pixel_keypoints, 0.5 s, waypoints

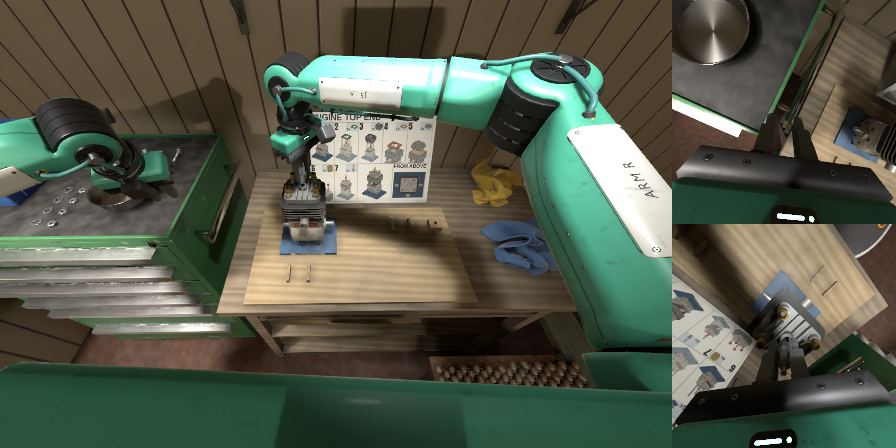R -79 -119 589, 1 63 77, -58 63 -52, 15. L -379 -67 541, -12 28 95, 96 -22 18, 23. Base. Head 2 50. Camera 641, 0 -64 -77

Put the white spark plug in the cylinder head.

R459366522468430513463436525 L291413500 B500500500
